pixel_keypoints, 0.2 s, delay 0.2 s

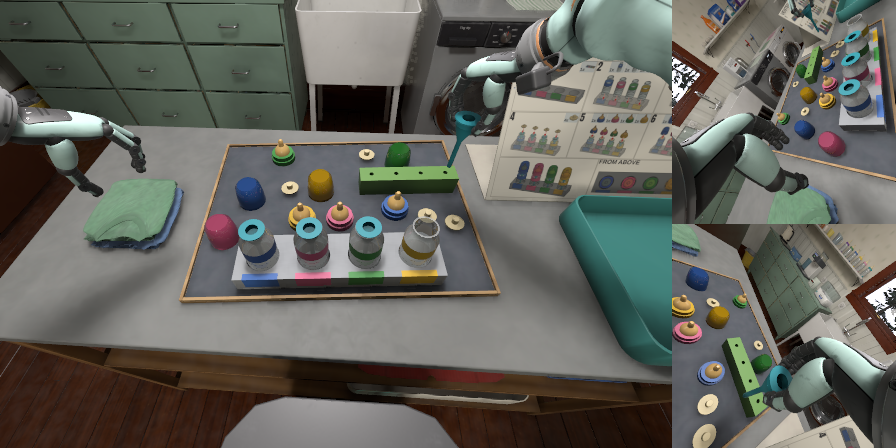R 201 -159 444, 1 58 82, -47 -72 52, 29, tips 13 17 105, 18 59 105, 3 59 105. L -300 -66 395, 1 59 81, -63 64 -45, 46, tips 12 -10 105, 18 -68 105, 3 -69 105. Base. Head 3 45. Camera 493, -1 -59 -81

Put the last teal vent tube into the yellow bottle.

R660241288634400339605376333t500502500i500498500m500499499 L209303501t500501500i500500500m500499500 B500500500
